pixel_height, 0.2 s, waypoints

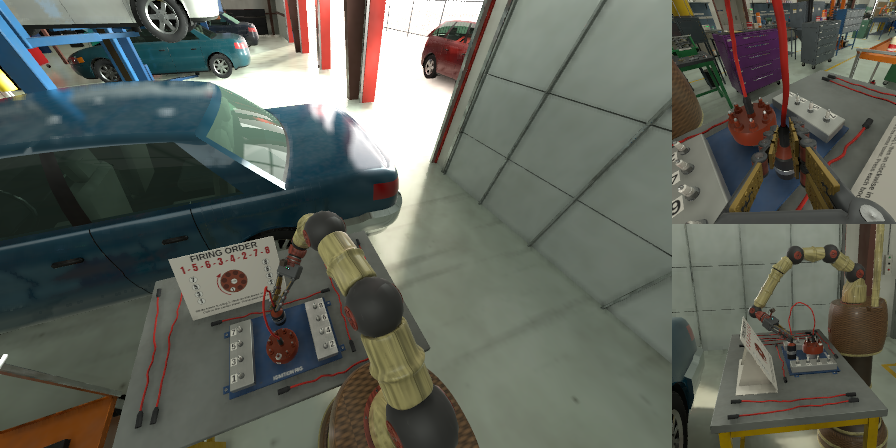R -240 882 402, -33 45 -83, -93 1 38, 17. Base. Camera 1012, 0 71 70, 100 0 0

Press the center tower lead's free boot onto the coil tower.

R275304130500500500515 B500500500
